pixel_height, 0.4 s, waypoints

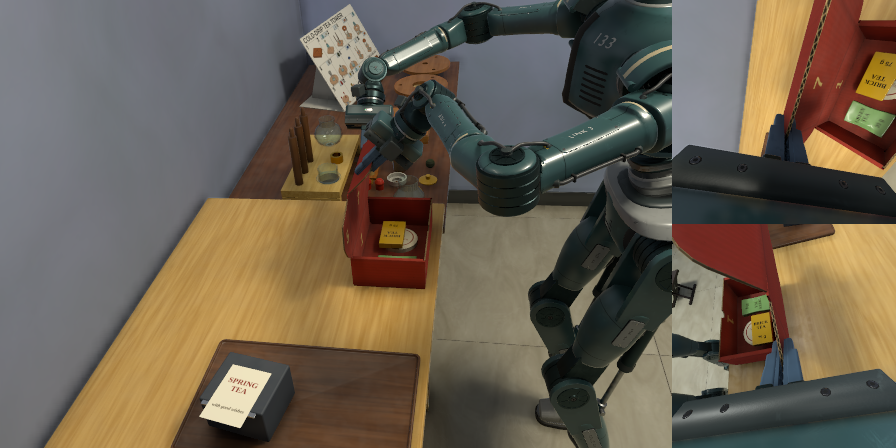R 3 704 1273, -14 70 -70, -98 -3 17, 2. L -8 626 1076, -68 72 14, 71 69 -12, 2. Base. Camera 878, -6 57 82, 100 10 0

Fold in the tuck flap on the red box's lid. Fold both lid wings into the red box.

R367155174499499499501 L366176237509498552501
